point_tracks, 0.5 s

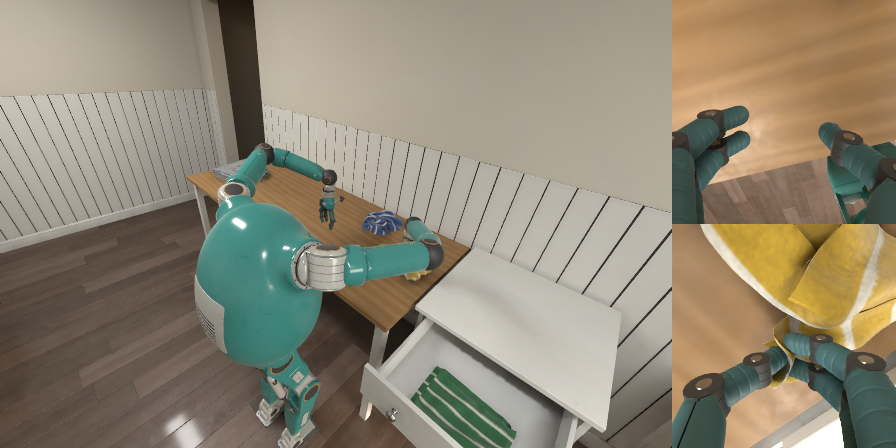R 311 205 1249, -1 85 52, 99 -5 9, 0, tips 0 -6 142, 12 8 144, -12 8 144. L -41 -5 1358, -5 85 52, 43 49 -76, 56, tips 0 37 145, 12 -36 147, -12 -36 147. Base. Camera 1666, 5 -85 -52
0: (408.7, 247.2, 1.187)
1: (402.6, 269.0, 1.249)
2: (407.0, 268.7, 1.250)
3: (0.000, -0.006, 0.142)
4: (0.012, 0.008, 0.144)
5: (-0.012, 0.008, 0.144)
10: (327.4, 199.8, 1.296)
11: (329.8, 225.9, 1.329)
12: (323.5, 218.2, 1.387)
13: (0.000, 0.037, 0.145)
14: (0.012, -0.036, 0.147)
15: (-0.012, -0.036, 0.147)
base: (0.000, 0.000, 0.000)

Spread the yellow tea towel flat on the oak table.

0: (408.8, 229.1, 1.145)
1: (402.8, 252.6, 1.207)
2: (407.1, 251.9, 1.211)
3: (0.000, 0.000, 0.140)
4: (0.012, 0.003, 0.143)
5: (-0.012, 0.002, 0.142)
10: (327.4, 200.0, 1.296)
11: (329.7, 226.1, 1.330)
12: (323.4, 218.4, 1.388)
